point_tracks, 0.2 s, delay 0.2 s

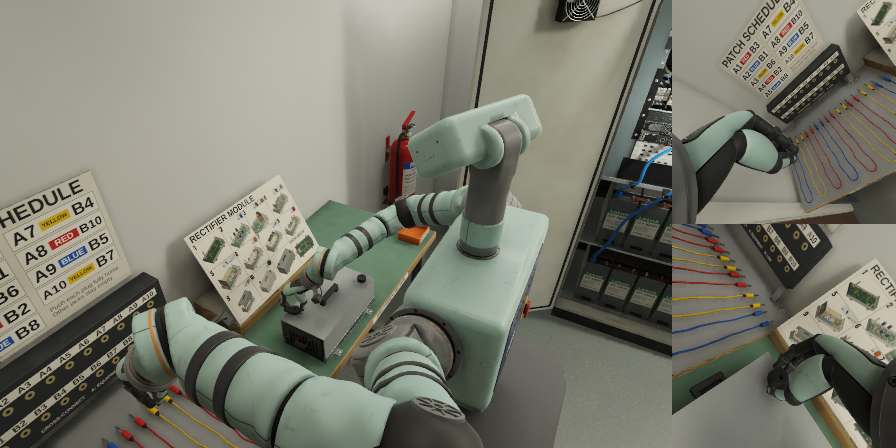R -114 239 1199, 4 83 56, -95 -13 27, 18, tips 13 25 104, 21 54 105, 5 57 106. L -253 243 601, 4 82 57, 92 19 -33, 0, tips 13 -35 103, 20 -42 105, 5 -41 105. Base. Camera 995, -4 -82 -57
0: (289.8, 276.0, 1.132)
1: (300.4, 309.8, 1.194)
2: (287.8, 307.3, 1.204)
3: (0.013, 0.025, 0.104)
4: (0.021, 0.054, 0.105)
5: (0.005, 0.057, 0.106)
10: (126.9, 339.6, 0.533)
11: (159.5, 399.0, 0.598)
12: (148.2, 394.4, 0.604)
13: (0.013, -0.035, 0.103)
14: (0.020, -0.042, 0.105)
15: (0.005, -0.041, 0.105)
base: (0.000, 0.000, 0.000)

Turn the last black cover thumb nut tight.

0: (289.4, 276.1, 1.132)
1: (295.2, 311.1, 1.191)
2: (292.6, 305.6, 1.209)
3: (0.014, 0.051, 0.094)
4: (0.018, 0.042, 0.100)
5: (0.005, 0.041, 0.099)
10: (127.0, 339.6, 0.533)
11: (159.5, 399.1, 0.598)
12: (148.3, 394.5, 0.605)
13: (0.014, -0.039, 0.102)
14: (0.020, -0.040, 0.105)
15: (0.006, -0.040, 0.105)
